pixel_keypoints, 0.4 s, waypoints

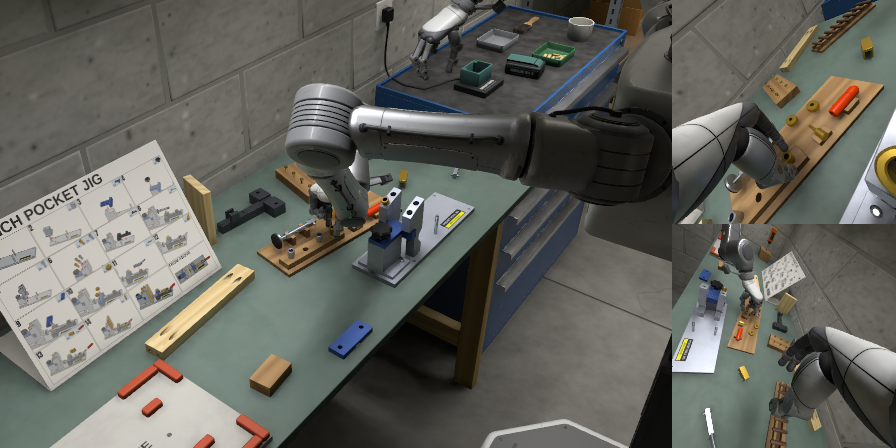R 240 -364 1656, 1 80 59, -93 23 -30, 51, tips 13 17 134, 25 85 136, 7 85 135, -11 44 71. L -8 5 1538, 0 81 59, 45 52 -72, 13, tips 15 -30 134, 16 -70 136, 7 -47 80, -11 -43 71. Base. Camera 1806, 0 -81 -59

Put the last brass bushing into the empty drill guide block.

R604196501612267499587273501t500499500i500500500m500501500r500500500 L495434499498506503493498497t502493500i501511500m500500500r500500499 B500500500
